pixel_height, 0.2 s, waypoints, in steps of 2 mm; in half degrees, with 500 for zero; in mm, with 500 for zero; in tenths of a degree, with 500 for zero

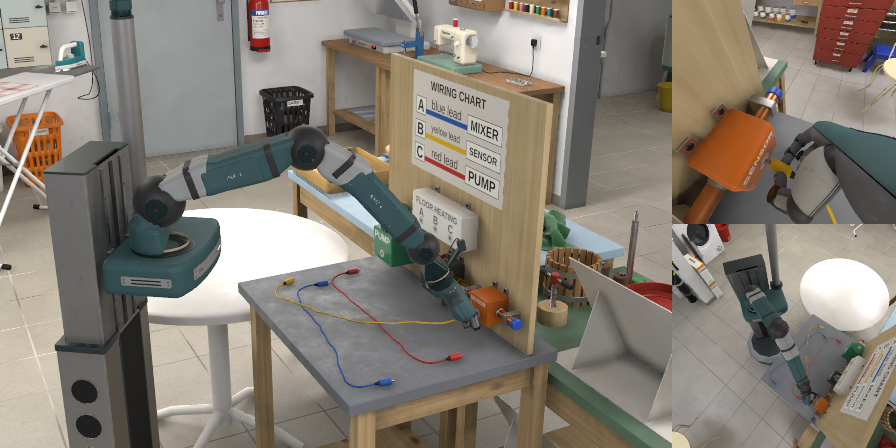R 309 976 1903, 27 74 62, 41 49 -77, 3, tips 19 34 106, 20 58 108, 6 45 62. Base. Camera 1857, 0 36 93, 100 1 0

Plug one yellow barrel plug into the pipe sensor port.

R468317441500500500497t501507497i500492496m500500500 B500500500
